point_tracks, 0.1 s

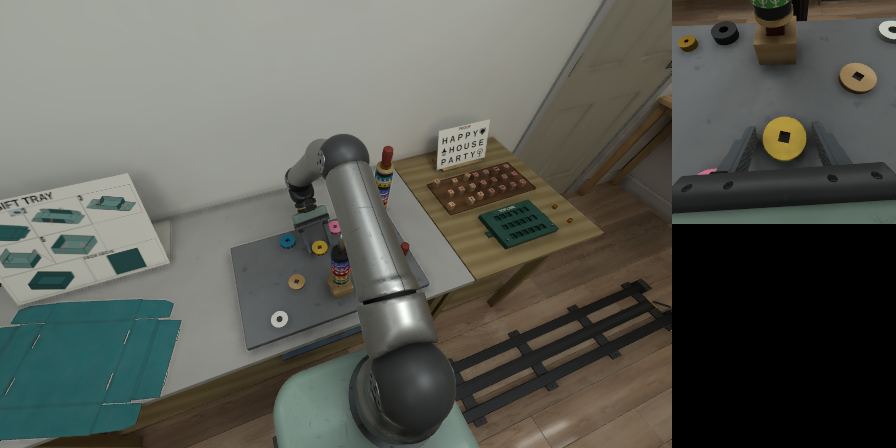R -53 69 927, 30 94 18, -90 34 -26, 64. Base. Head -19 52. Camera 817, 0 -61 -79
0: (306.9, 209.3, 0.906)
1: (330.3, 239.9, 0.939)
2: (306.4, 249.2, 0.916)
base: (0.000, 0.000, 0.000)
head: (-0.336, 0.909)

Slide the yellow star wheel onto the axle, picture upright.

0: (307.0, 209.7, 0.908)
1: (330.4, 240.2, 0.940)
2: (306.4, 249.5, 0.918)
head: (-0.339, 0.908)
